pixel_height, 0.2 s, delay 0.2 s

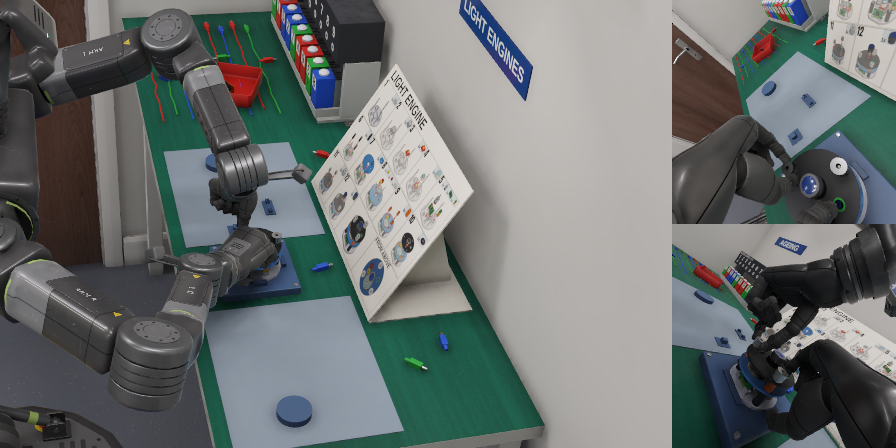R -55 1185 1429, 25 84 48, 38 -54 75, 29, tips 15 17 124, 15 77 125, 7 44 75, -10 40 66, -21 39 60. L -79 1162 1507, 0 100 1, 17 1 -98, 6, tips 15 -31 125, 16 -61 126, 6 -43 74, -10 -40 66, -22 -39 60. Base. Camera 1246, 5 60 79, 100 -8 0

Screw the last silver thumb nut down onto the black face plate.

R251265057499500501497t500500500i500495500m499500500r500500500l500500500 L240224083499579500494t501486496i501510496m500500495r500500495l502500495 B500500500
